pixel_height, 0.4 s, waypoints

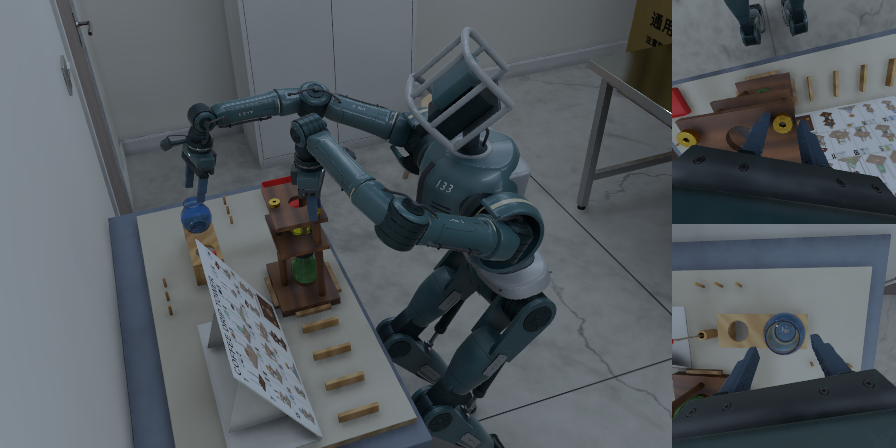R -427 1046 1515, -23 96 -14, -52 0 85, 72. L -94 944 1272, 0 100 0, -12 0 -99, 38. Base. Camera 1252, -3 61 79, 100 5 0

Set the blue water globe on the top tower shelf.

R197187211490500518500 L316206333500500500500 B500500500
